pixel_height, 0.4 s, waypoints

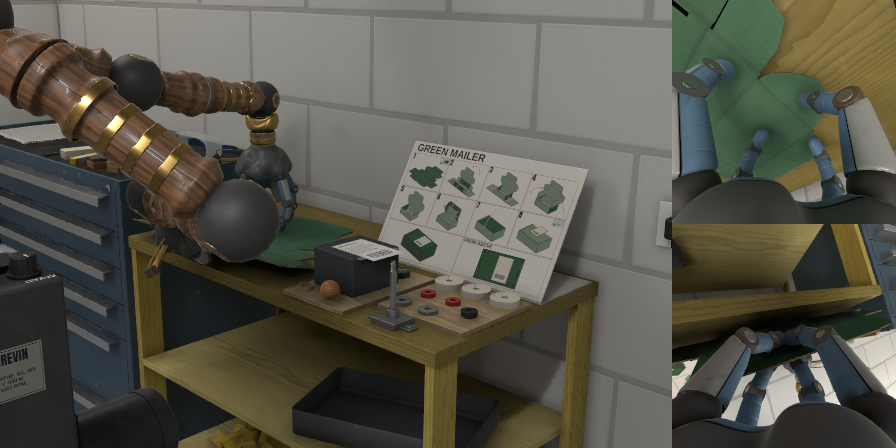R -265 514 1722, 20 54 82, -32 -75 58, 1, tips 0 -10 177, 12 -1 175, -1 11 178, -11 2 176. L -169 550 2028, 0 100 0, -73 0 68, 74, tips 0 44 180, 97 0 179, 1 -49 180, -75 0 179. Base. Camera 573, 0 27 96, 100 0 0

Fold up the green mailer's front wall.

R216211114474499525499t499526481i473504480m499460465r534498473 L264221015500501500507t500503495i500500500m496495498r500500500 B500500500
